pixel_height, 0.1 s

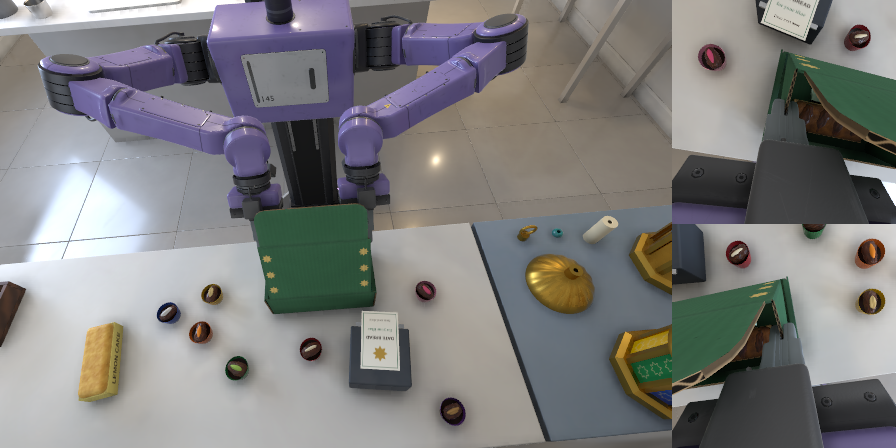R -171 601 331, 3 85 -53, -100 1 -5, 2. L 39 602 349, 5 85 -53, -99 -1 -12, 2. Base. Camera 777, -3 85 53, 100 4 0

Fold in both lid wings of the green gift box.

R265242160484498499499 L364233161484502498498 B500500500
